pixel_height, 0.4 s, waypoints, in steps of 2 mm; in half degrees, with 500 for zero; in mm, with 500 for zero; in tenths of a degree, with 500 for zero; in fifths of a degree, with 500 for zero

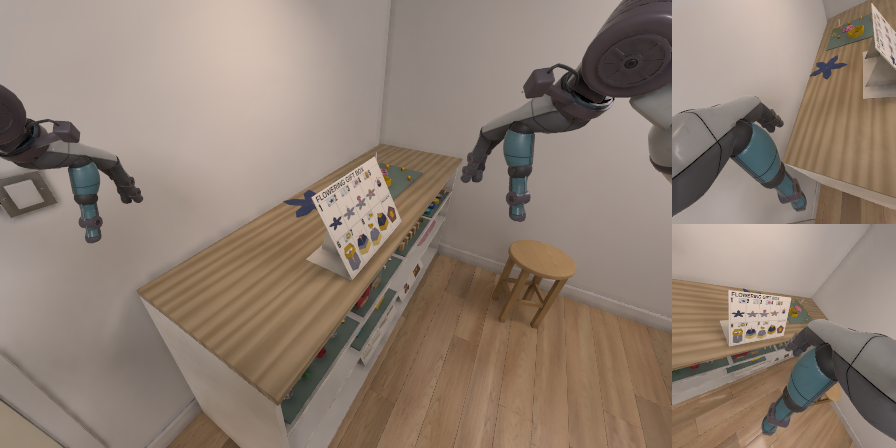R 275 222 447, 0 100 0, -11 0 99, 119, tips 21 -14 152, 30 130 154, 6 130 155. L -435 284 473, 0 100 0, 11 0 -99, 119, tips 22 14 152, 30 -130 154, 6 -130 154. Base. Head -6 33. Camera 1480, 0 55 84, 100 0 0

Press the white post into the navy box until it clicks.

R491189629500500500500 L113211599500500500500 B536432531
